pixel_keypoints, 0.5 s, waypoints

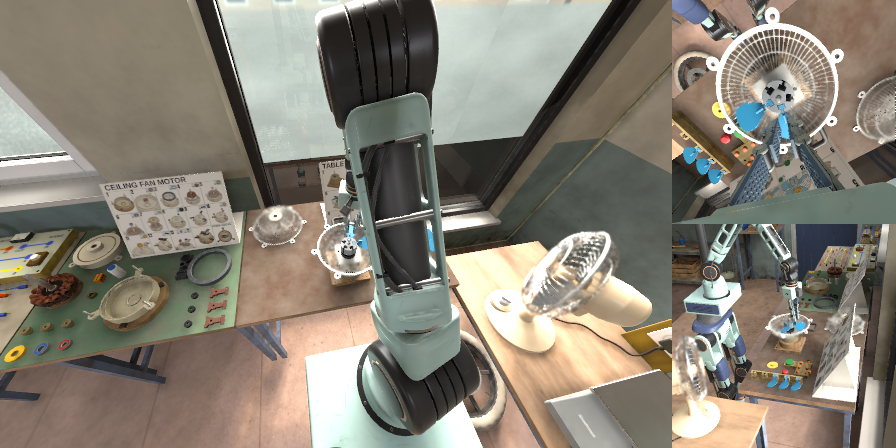R 53 11 772, -2 62 78, -99 -12 7, 14. Base. Camera 789, 0 -66 -75

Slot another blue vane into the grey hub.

R549461508547501500538495511 B500500500
